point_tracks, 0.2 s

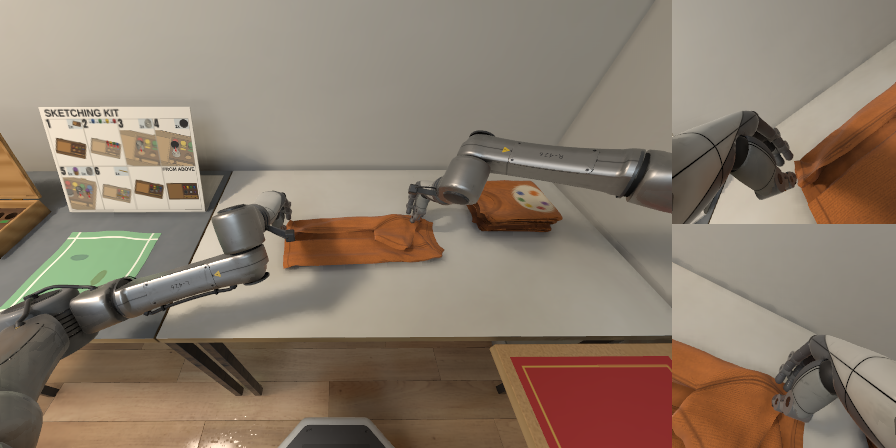R 219 -26 733, -15 67 73, 12 -72 69, 14, tips 16 36 134, 25 68 135, 6 65 135, -11 62 132. L -140 -7 696, 6 41 91, -7 91 -41, 16, tips 16 -34 134, 25 -67 135, 7 -67 135, -11 -67 131. Base. Head 0 46. Camera 559, 0 -69 -72
0: (429.3, 180.5, 0.646)
1: (412.4, 218.1, 0.721)
2: (411.4, 209.8, 0.745)
3: (0.016, 0.036, 0.134)
4: (0.025, 0.068, 0.135)
5: (0.006, 0.065, 0.135)
6: (-0.011, 0.062, 0.132)
10: (270.1, 198.2, 0.587)
11: (282.1, 226.7, 0.688)
12: (284.1, 214.5, 0.703)
13: (0.016, -0.034, 0.134)
14: (0.025, -0.067, 0.135)
15: (0.007, -0.067, 0.135)
16: (-0.011, -0.067, 0.131)
base: (0.000, 0.000, 0.000)
head: (0.001, 0.805)

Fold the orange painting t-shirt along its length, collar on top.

0: (436.1, 174.6, 0.624)
1: (416.3, 214.9, 0.696)
2: (414.3, 204.7, 0.725)
3: (0.015, 0.032, 0.134)
4: (0.024, 0.069, 0.135)
5: (0.007, 0.070, 0.135)
6: (-0.011, 0.069, 0.131)
10: (267.8, 187.3, 0.576)
11: (280.9, 221.8, 0.670)
12: (283.2, 210.0, 0.688)
15: (0.007, -0.068, 0.135)
base: (0.000, 0.000, 0.001)
